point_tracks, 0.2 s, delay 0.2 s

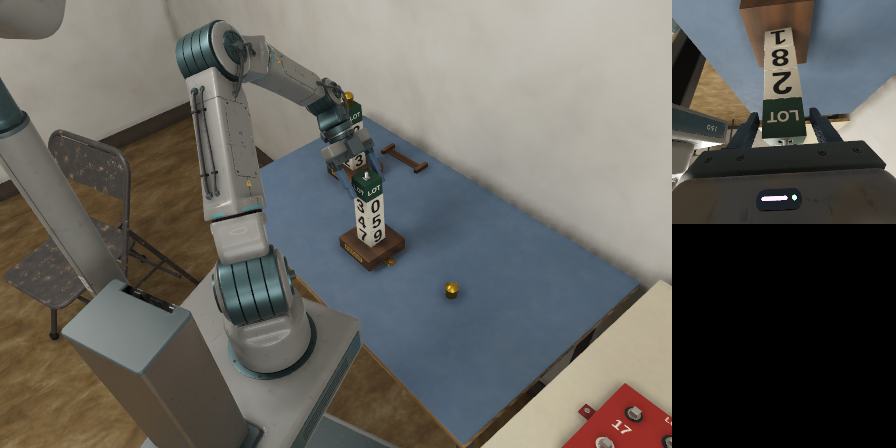R 70 -89 1201, 45 88 16, 80 -48 38, 72. Base. Camera 985, -10 -71 -69
0: (342.0, 137.9, 1.182)
1: (349.6, 193.8, 1.184)
2: (380.4, 175.9, 1.218)
base: (0.000, 0.000, 0.000)

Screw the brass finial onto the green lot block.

0: (340.1, 133.4, 1.180)
1: (348.3, 189.0, 1.182)
2: (378.1, 171.8, 1.216)
